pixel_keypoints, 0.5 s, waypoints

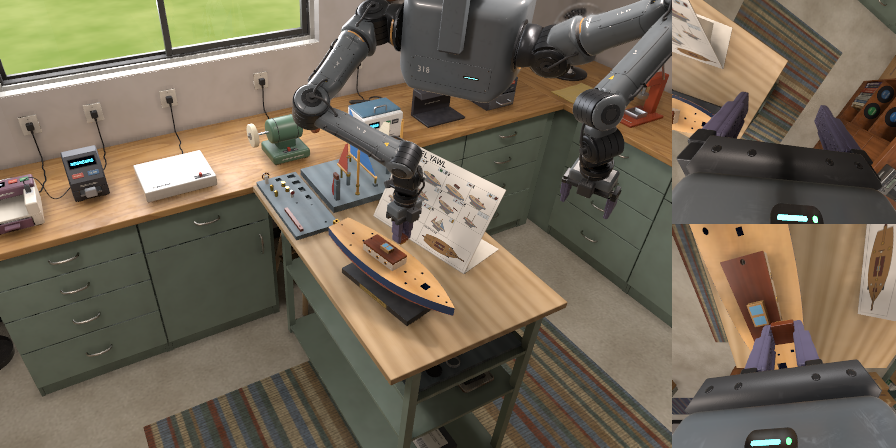R 193 34 1648, -1 79 61, 79 -37 49, 29. L 604 -50 1350, 20 57 79, 77 41 -49, 94. Base. Camera 1237, 0 -79 -61

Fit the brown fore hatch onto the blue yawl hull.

R589510457582561463587557455 L756419500771482500725454500 B500501500
